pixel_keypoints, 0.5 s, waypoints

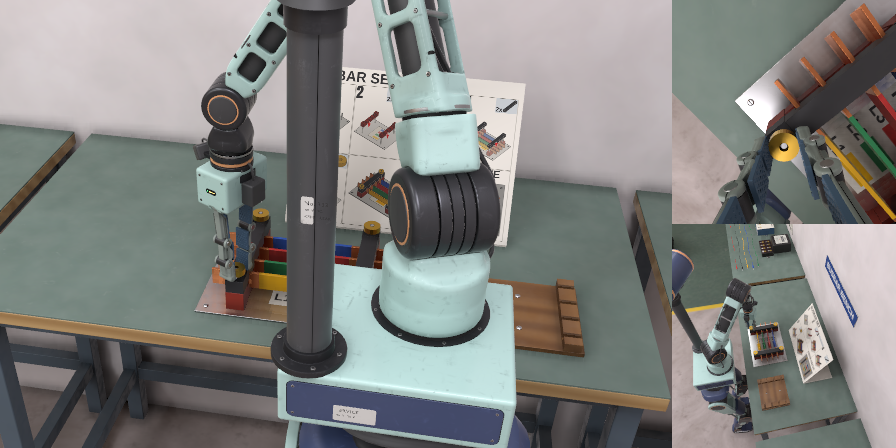R -160 60 1300, -4 84 55, 57 -43 70, 27. Base. Camera 860, 3 -84 -55

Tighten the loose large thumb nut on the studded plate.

R396459500389558508410551492 B500500500
